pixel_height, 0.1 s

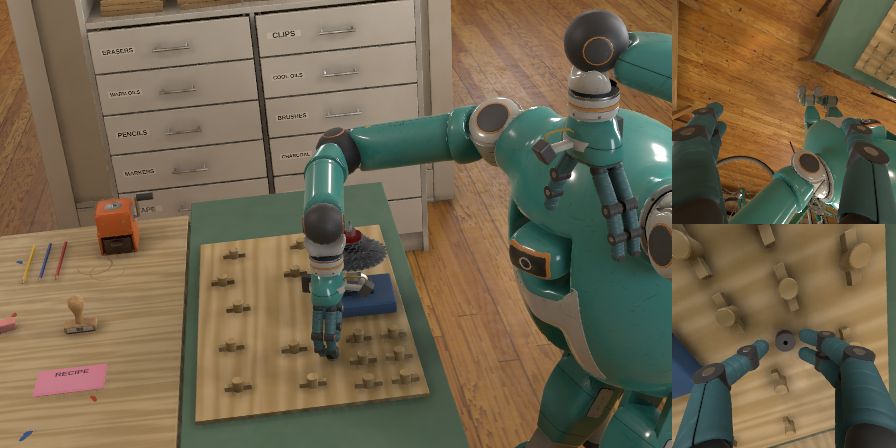R -85 1050 1520, -2 100 -6, -24 -6 -97, 33, tips 0 -26 145, 12 24 146, -12 24 147. L 269 622 1127, 0 100 0, -42 0 91, 126, tips 0 75 145, 12 -74 147, -12 -74 147. Base. Camera 1092, -3 47 88, 100 7 0

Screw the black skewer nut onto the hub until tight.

R331343037500500500501t500500500i500500500m500500500 L586221470 B500500500
